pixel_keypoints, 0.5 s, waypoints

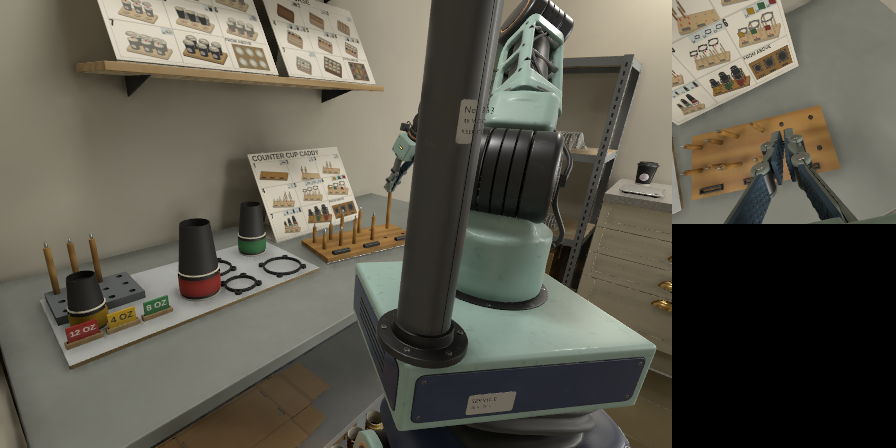R 177 -125 1160, -31 67 67, 83 -15 54, 4. Camera 445, 4 -94 -33

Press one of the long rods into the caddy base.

R588401521569445523572444518
